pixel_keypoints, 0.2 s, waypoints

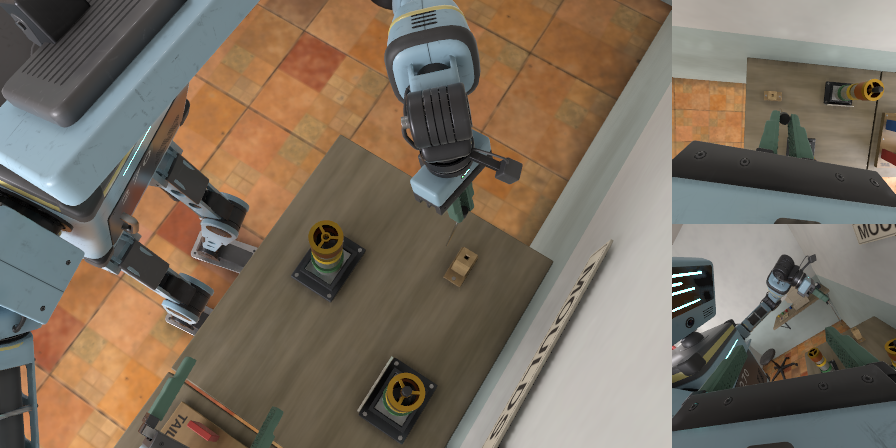R -122 195 808, 45 -82 34, 79 55 27, 110. L 180 -23 1010, 27 51 81, -67 71 -23, 14. Camera 1268, -1 -32 -95

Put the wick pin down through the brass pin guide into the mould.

R340880500 L583387472591471477600457473
